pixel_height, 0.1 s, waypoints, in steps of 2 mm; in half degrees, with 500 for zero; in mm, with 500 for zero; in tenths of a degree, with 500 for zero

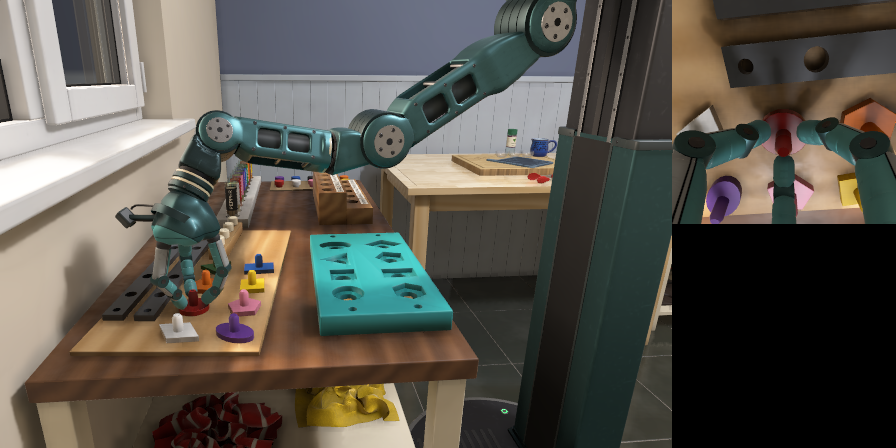R -218 321 638, 0 100 0, 57 0 82, 26, tips 0 -21 153, 18 11 152, -18 11 152. Base. Camera 1154, 0 31 95, 100 -1 0

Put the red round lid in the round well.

R192293417500500500498t500503500i498499500m502499500 B500500500
